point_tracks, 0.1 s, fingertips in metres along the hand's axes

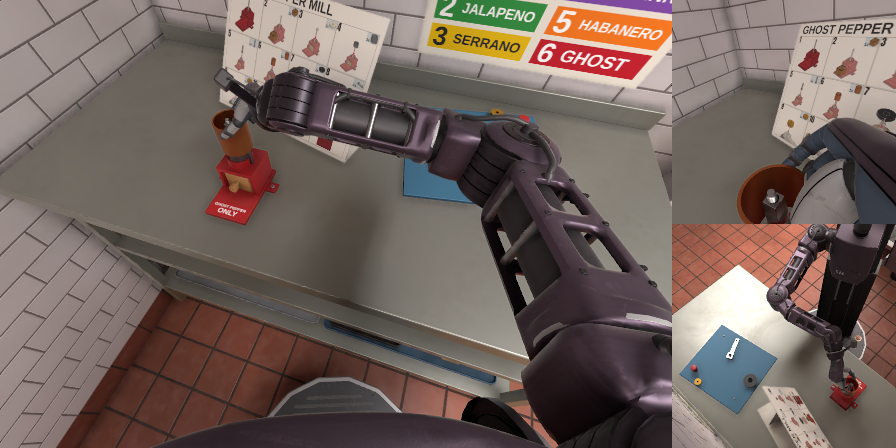R -182 -178 538, -74 32 59, 7 -84 54, 36, tips 13 7 104, 13 72 105, 6 38 53, -8 35 47, -18 35 42. Base. Head -2 57. Camera 514, 0 -54 -84
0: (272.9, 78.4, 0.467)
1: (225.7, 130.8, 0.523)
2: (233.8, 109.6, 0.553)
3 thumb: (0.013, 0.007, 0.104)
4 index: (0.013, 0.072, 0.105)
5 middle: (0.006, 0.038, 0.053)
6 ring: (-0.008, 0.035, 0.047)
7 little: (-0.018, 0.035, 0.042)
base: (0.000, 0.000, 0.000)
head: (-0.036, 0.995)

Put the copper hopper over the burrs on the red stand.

0: (271.5, 80.1, 0.467)
1: (225.7, 129.1, 0.527)
2: (231.6, 113.8, 0.549)
3 thumb: (0.013, 0.019, 0.103)
4 index: (0.014, 0.060, 0.104)
